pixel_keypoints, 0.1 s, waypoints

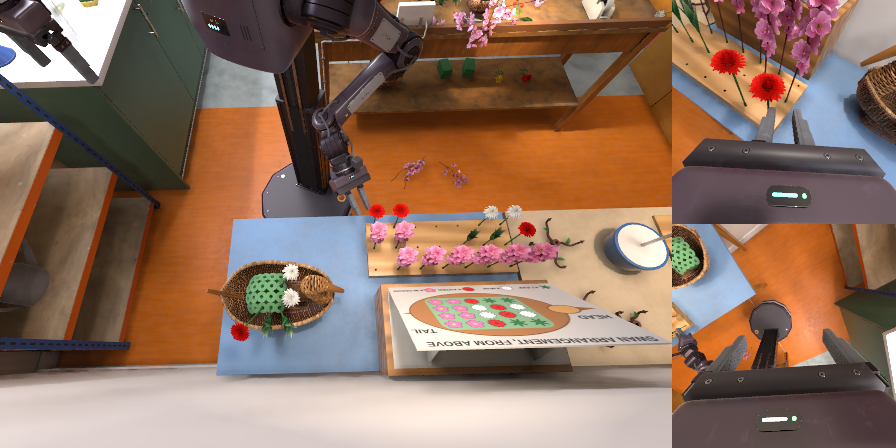R -522 -303 592, 1 38 93, -92 -36 16, 110. L 81 -46 936, 42 87 26, -84 48 -25, 24. Base. Camera 960, -2 -38 -92

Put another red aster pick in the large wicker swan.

R167168500257279500205251500 L512419503524477504535466503 B500500500
